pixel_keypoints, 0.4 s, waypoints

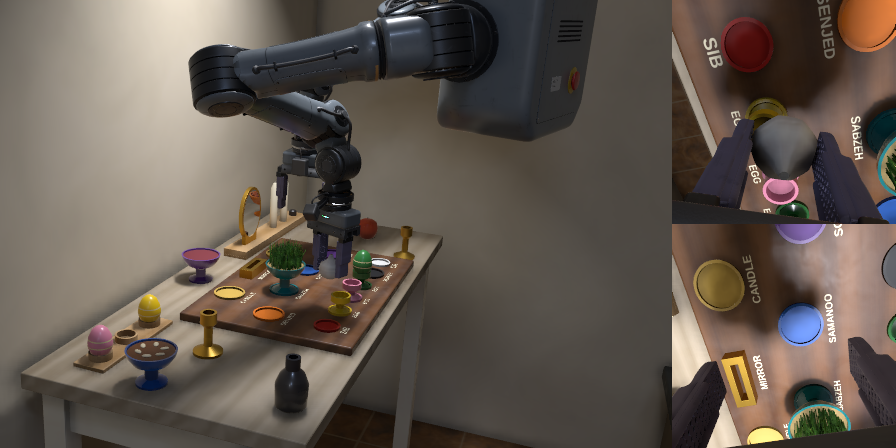R -73 -41 1700, -7 95 29, 95 15 -28, 94. L -11 84 1485, -7 95 30, -76 -25 61, 46. Base. Camera 634, 7 -95 -30

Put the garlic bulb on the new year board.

R482393581457460578500470580 L525434581509509577531520581 B500500500
